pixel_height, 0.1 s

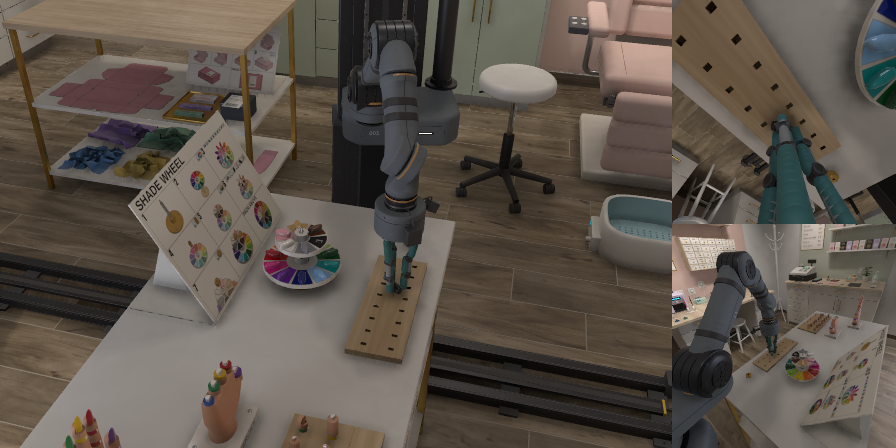R 134 949 1163, 0 100 0, -99 0 17, 20. Base. Camera 985, 1 57 82, 100 -1 0

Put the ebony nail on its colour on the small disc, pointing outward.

R394281037500500500480 B500500500
